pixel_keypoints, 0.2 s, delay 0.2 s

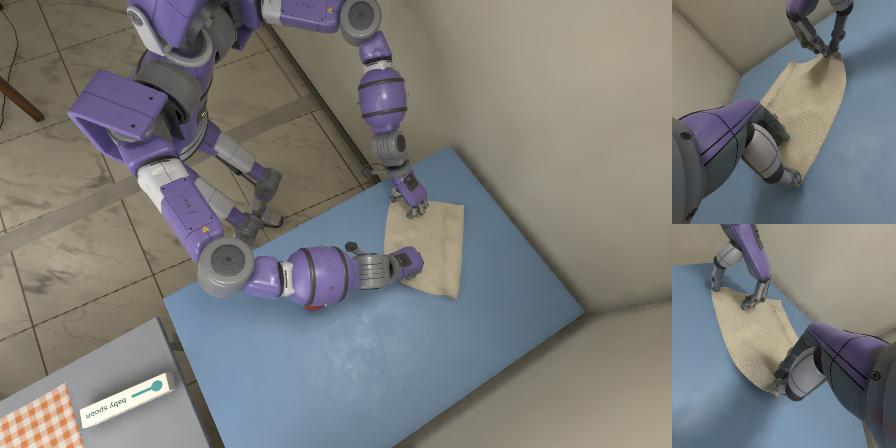R 173 117 981, 11 42 90, 86 -50 13, 0, tips 16 30 123, 20 44 123, 5 43 124, -12 47 122. L 196 -46 1082, 0 38 93, -72 -64 26, 48, tips 15 -8 124, 21 -71 126, 4 -71 125, -13 -71 122. Base. Camera 1785, 1 -36 -93

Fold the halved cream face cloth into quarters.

R567541500t501508498i500495498m500499500r500500500 L575449505562470502575486506t500498500i500509500m500508500r500510500 B500500500
